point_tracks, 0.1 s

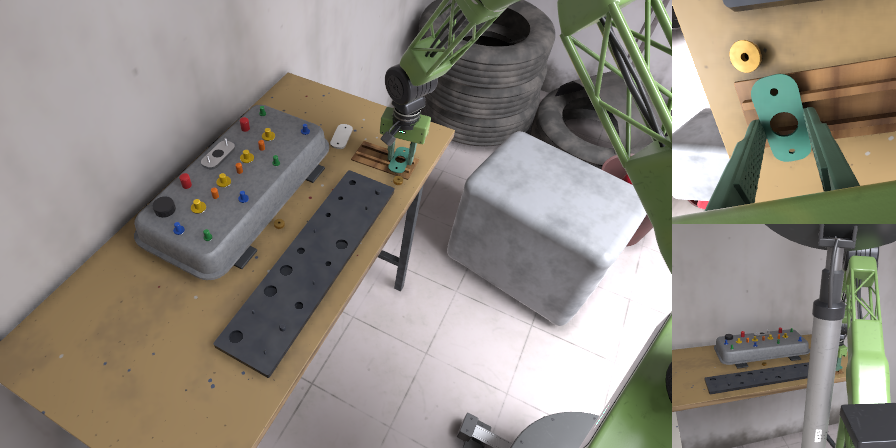R 165 -165 1320, 0 63 77, -93 -28 23, 40. Camera 933, 0 -63 -77
0: (404.3, 122.3, 1.227)
1: (410.6, 161.9, 1.313)
2: (388.0, 156.0, 1.327)

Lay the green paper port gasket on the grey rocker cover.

0: (404.5, 115.5, 1.212)
1: (408.9, 155.6, 1.299)
2: (389.7, 150.6, 1.310)
